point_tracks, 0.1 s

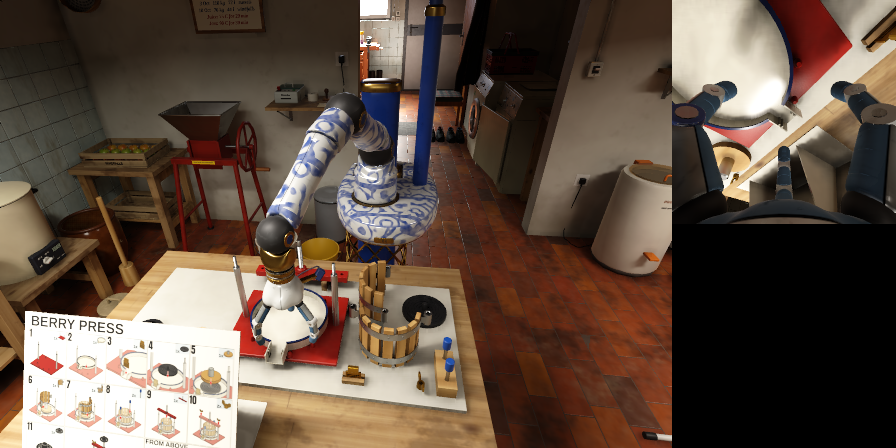R -109 235 853, 3 86 52, 2 52 -86, 115, tips 0 -65 147, 56 33 147, -57 33 147. Base. Camera 1545, -3 -86 -52
0: (281.7, 285.6, 0.791)
1: (289.8, 305.2, 0.911)
2: (284.5, 349.8, 0.796)
3: (0.000, -0.065, 0.147)
4: (0.056, 0.033, 0.147)
5: (-0.057, 0.033, 0.147)
base: (0.000, 0.000, 0.000)

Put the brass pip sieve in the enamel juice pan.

0: (300.4, 294.0, 0.761)
1: (307.9, 315.8, 0.873)
2: (301.3, 357.8, 0.771)
3: (0.000, -0.061, 0.147)
4: (0.046, 0.027, 0.147)
5: (-0.048, 0.028, 0.147)
